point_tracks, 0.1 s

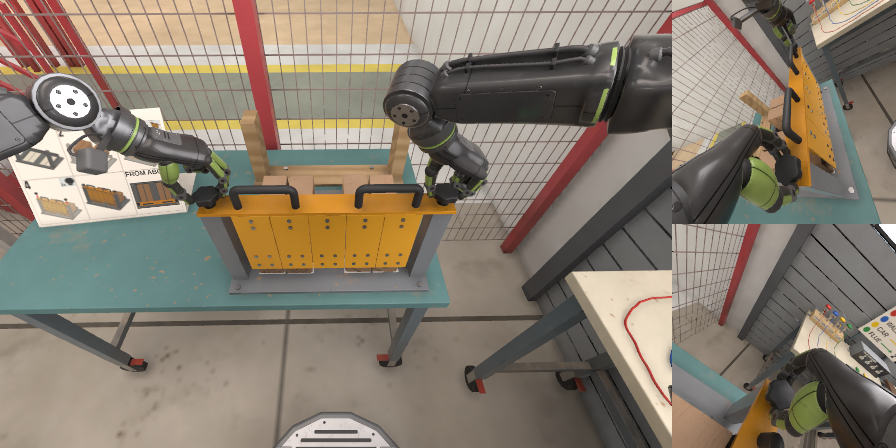R 206 -62 552, 1 63 77, 100 -5 3, 38, tips 14 21 124, 24 73 126, 6 74 126, -10 42 56, -22 42 51. L -244 -55 547, 0 63 78, -90 34 -27, 38, tips 15 -21 124, 24 -75 125, 6 -74 125, -10 -43 56, -22 -42 51. Base. Head 0 50. Camera 683, 0 -64 -77
0: (467.1, 133.8, 0.459)
1: (430.1, 190.3, 0.551)
2: (460.8, 188.8, 0.553)
3: (0.014, 0.021, 0.124)
4: (0.024, 0.073, 0.126)
5: (0.006, 0.074, 0.126)
6: (-0.010, 0.042, 0.056)
7: (-0.022, 0.042, 0.051)
10: (175.6, 137.8, 0.454)
11: (186.7, 198.1, 0.539)
12: (218.8, 188.2, 0.555)
13: (0.015, -0.021, 0.124)
14: (0.024, -0.075, 0.125)
15: (0.006, -0.074, 0.125)
16: (-0.010, -0.043, 0.056)
17: (-0.022, -0.042, 0.051)
base: (0.000, 0.000, 0.000)
head: (0.000, 0.872)

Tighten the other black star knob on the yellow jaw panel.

0: (467.0, 132.5, 0.458)
1: (433.7, 189.4, 0.549)
2: (457.0, 188.0, 0.551)
3: (0.015, 0.025, 0.124)
4: (0.024, 0.071, 0.126)
5: (0.006, 0.072, 0.126)
6: (-0.011, 0.042, 0.056)
10: (174.8, 137.7, 0.453)
11: (190.1, 197.0, 0.540)
12: (214.4, 189.2, 0.553)
13: (0.016, -0.025, 0.124)
14: (0.024, -0.073, 0.125)
15: (0.006, -0.072, 0.125)
16: (-0.010, -0.044, 0.056)
